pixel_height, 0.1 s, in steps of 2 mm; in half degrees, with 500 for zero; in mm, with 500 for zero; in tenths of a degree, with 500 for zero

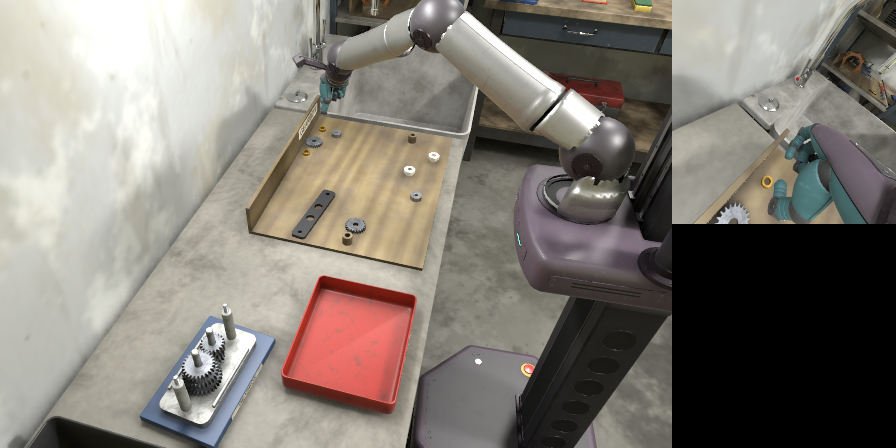R -27 757 1287, -17 99 -1, -1 1 100, 17, tips 17 24 107, 17 69 108, 6 43 75, -10 40 66, -21 39 59. Base. Camera 1697, 1 68 73, 100 -1 0

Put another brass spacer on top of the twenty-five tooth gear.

R322111464500500500501t500500500i500500500m500500500r500500500l500500500 B500500500
